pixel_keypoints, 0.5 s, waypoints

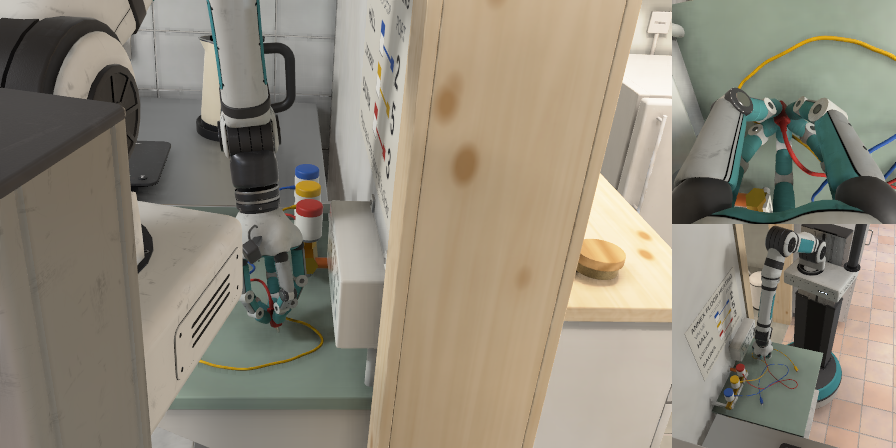R -89 122 1017, 10 96 25, -55 -16 82, 7, tips 0 -17 144, 12 -1 145, 6 7 142, -5 6 143, -11 -2 144. Base. Camera 625, 6 -88 -46

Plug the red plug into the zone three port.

R425483488444613481428602495t500527481i461510463m480474470r520472468l537509465 B500500500
